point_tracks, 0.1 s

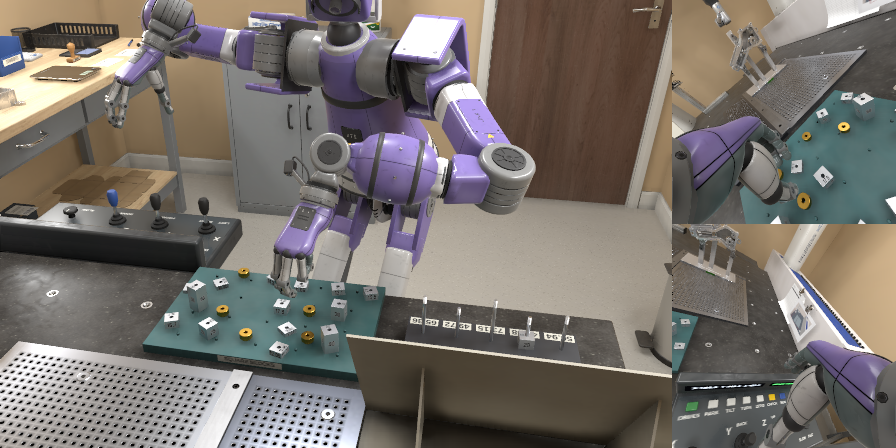R -403 -228 1294, 1 88 48, -73 34 -59, 96, tips 15 -12 123, 21 106 124, 4 106 125, -13 107 122. L -69 98 1054, 1 87 49, 47 -44 76, 33, tips 15 -23 125, 24 -71 126, 6 -70 125, -10 -40 66. Camera 695, -1 -87 -48
0: (133.6, 57.0, 1.236)
1: (167.9, 108.3, 1.329)
2: (117.2, 121.0, 1.260)
3: (0.015, -0.012, 0.123)
4: (0.021, 0.106, 0.124)
5: (0.004, 0.106, 0.125)
6: (-0.013, 0.107, 0.122)
10: (291.2, 219.3, 0.995)
11: (302.6, 272.9, 1.074)
12: (286.4, 288.6, 1.034)
13: (0.015, -0.023, 0.125)
14: (0.024, -0.071, 0.126)
15: (0.006, -0.070, 0.125)
16: (-0.010, -0.040, 0.066)

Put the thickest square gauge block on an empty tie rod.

0: (133.5, 57.0, 1.237)
1: (167.8, 108.3, 1.329)
2: (117.2, 121.0, 1.260)
10: (260.9, 215.6, 1.005)
11: (274.8, 269.5, 1.083)
12: (256.6, 284.4, 1.043)
15: (0.006, -0.071, 0.125)
16: (-0.010, -0.040, 0.065)
